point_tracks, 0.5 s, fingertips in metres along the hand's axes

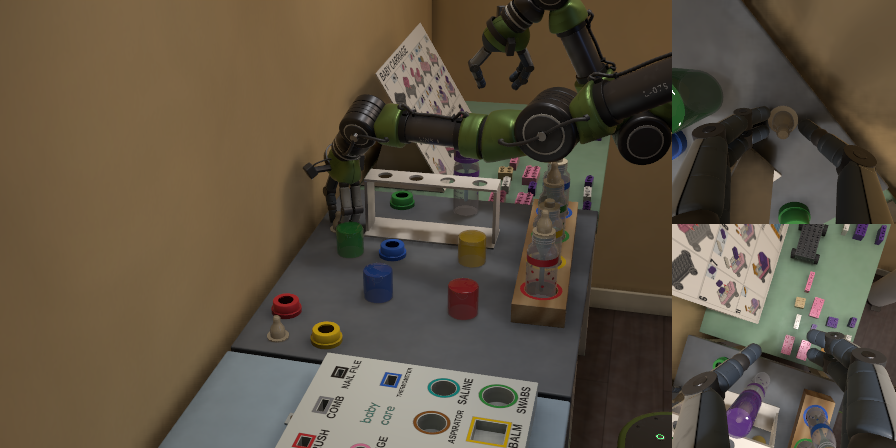R 327 -289 1876, 1 63 77, 100 -8 5, 50, tips 0 -34 146, 12 33 147, -12 33 147. L 7 -8 1825, -6 91 40, -44 -38 81, 31, tips 0 24 145, 12 -23 146, -12 -23 146. Base. Camera 831, -5 -89 -45
0: (505.6, 32.1, 1.783)
1: (480.5, 80.6, 1.874)
2: (514.7, 78.2, 1.878)
3 thumb: (0.000, -0.034, 0.146)
4 index: (0.012, 0.033, 0.147)
5 middle: (-0.012, 0.033, 0.147)
10: (342.4, 161.4, 1.777)
11: (332.8, 214.2, 1.845)
12: (344.2, 224.1, 1.804)
13 thumb: (0.000, 0.024, 0.145)
14 index: (0.012, -0.023, 0.146)
15 middle: (-0.012, -0.023, 0.146)
base: (0.000, 0.000, 0.000)

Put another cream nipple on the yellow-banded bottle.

0: (505.7, 32.0, 1.783)
1: (480.6, 80.6, 1.874)
2: (514.9, 78.1, 1.878)
10: (341.7, 162.2, 1.776)
11: (333.0, 215.9, 1.841)
12: (342.4, 224.0, 1.807)
13 thumb: (0.000, 0.020, 0.145)
14 index: (0.012, -0.018, 0.146)
15 middle: (-0.012, -0.019, 0.146)
